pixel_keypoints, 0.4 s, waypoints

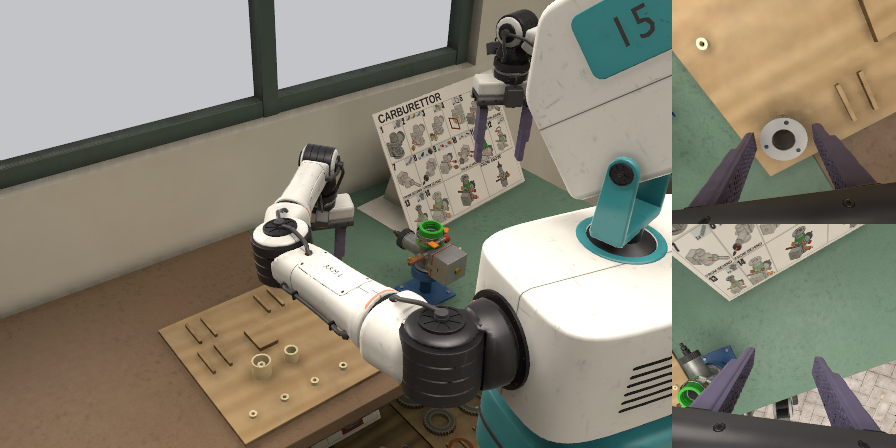R 331 -142 1423, -1 83 56, 100 -4 7, 74. L -38 89 1419, -3 78 63, -97 12 -20, 72. Base. Camera 914, 1 -83 -55

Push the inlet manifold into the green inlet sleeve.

R669313500 L481496500468567503493561497 B500500500
